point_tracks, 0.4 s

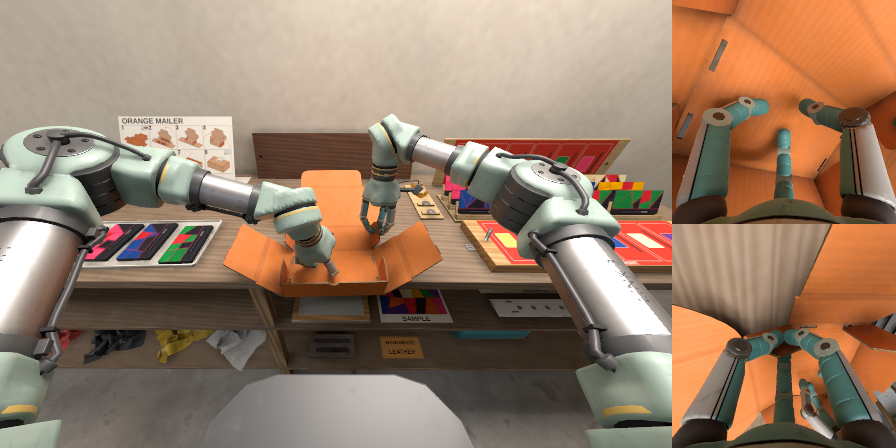R 114 13 614, 1 84 55, -45 49 -75, 4, tips 0 -8 147, 8 4 148, -11 6 148. L -32 97 580, 16 50 85, 37 -83 42, 40, tips 0 28 146, 24 -14 146, -24 -14 146. Base. Head 0 37. Camera 453, 0 -79 -61
0: (381.3, 187.4, 0.548)
1: (377.9, 225.7, 0.623)
2: (375.2, 230.1, 0.605)
3: (0.000, -0.008, 0.147)
4: (0.008, 0.004, 0.148)
5: (-0.011, 0.006, 0.148)
10: (311.4, 240.2, 0.478)
11: (327.2, 250.3, 0.593)
12: (318.2, 271.1, 0.567)
13: (0.000, 0.028, 0.146)
14: (0.024, -0.014, 0.146)
15: (-0.024, -0.014, 0.146)
base: (0.000, 0.000, 0.000)
head: (0.000, 0.650)

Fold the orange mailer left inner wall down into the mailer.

0: (379.8, 187.6, 0.550)
1: (376.4, 226.2, 0.623)
2: (374.0, 229.9, 0.608)
3: (0.000, 0.000, 0.142)
4: (-0.004, -0.002, 0.140)
5: (0.004, -0.003, 0.139)
10: (311.5, 244.9, 0.484)
11: (329.1, 249.8, 0.605)
12: (315.6, 280.6, 0.566)
14: (0.035, -0.024, 0.150)
15: (-0.046, -0.033, 0.150)
head: (-0.001, 0.650)
